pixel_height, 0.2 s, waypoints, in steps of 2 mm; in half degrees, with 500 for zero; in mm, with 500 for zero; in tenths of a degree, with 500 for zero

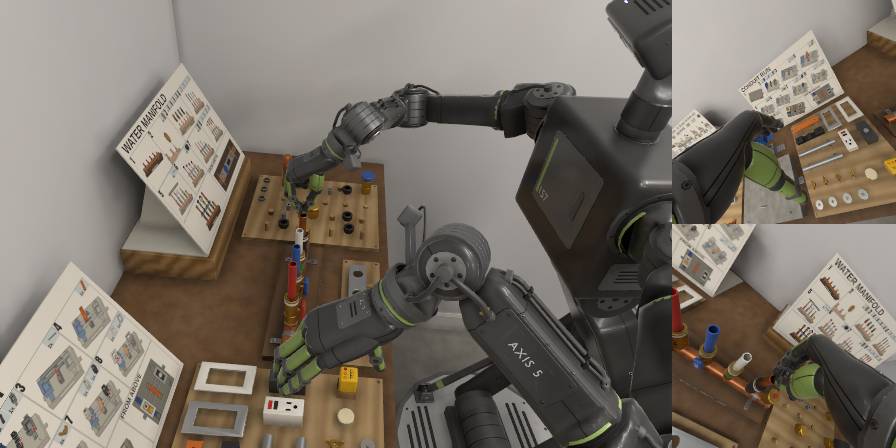R -20 637 822, 0 100 1, -100 0 0, 0, tips 15 42 124, 24 53 125, 7 52 126, -10 40 66, -22 39 59. L 36 522 355, 0 100 0, 100 0 8, 96, tips 15 12 123, 21 -106 124, 4 -106 125, -13 -107 122, -28 -104 102. Base. Camera 1635, 5 64 77, 100 -8 0

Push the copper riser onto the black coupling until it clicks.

R302210492t500506498i499498499m499496498r500500499l500500500 L332364556 B500500500
